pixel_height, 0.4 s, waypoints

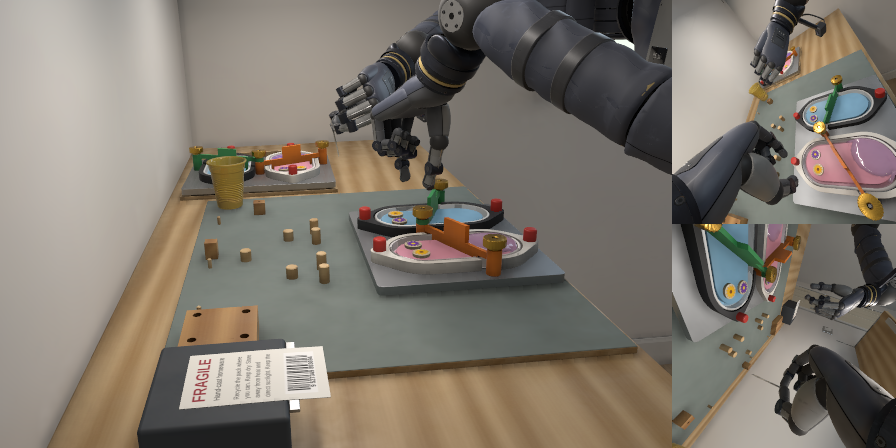R -17 190 1002, -90 42 -13, 17 6 -98, 0, tips 17 39 106, 19 51 108, 6 44 69, -10 41 61, -21 40 55. L 96 210 776, 0 100 0, 55 0 -84, 17, tips 15 -24 124, 15 -69 125, 6 -43 74, -10 -40 66, -21 -39 60. Base. Camera 360, -1 33 94, 100 3 0

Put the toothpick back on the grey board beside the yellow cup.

R249132154497536506500t500502499i500498498m500500500r500500500l501500500 L415174150500500500499t500500500i500500500m500500500r500500500l501500500 B500500500
